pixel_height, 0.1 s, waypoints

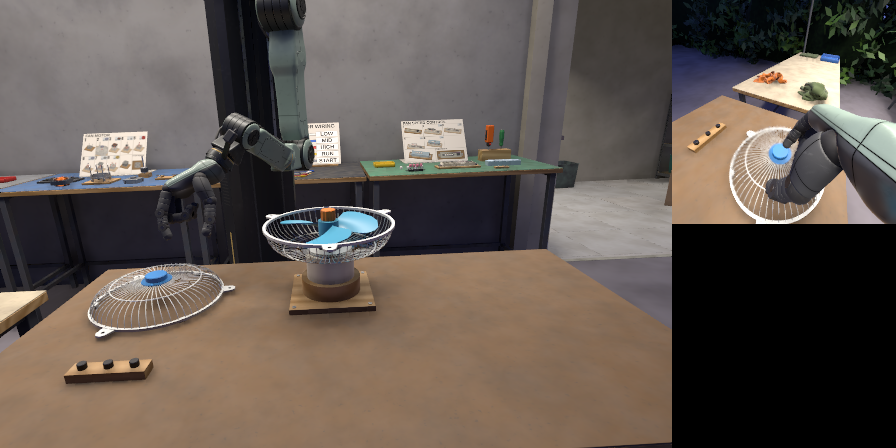R -327 245 800, 7 87 -48, -99 1 -13, 39, tips 20 16 148, 19 96 150, 8 53 90, -14 49 79. Base. Camera 390, -1 29 96, 100 4 0

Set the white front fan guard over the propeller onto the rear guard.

R164243115489517501499t500500500i500500500m500500500r500500500
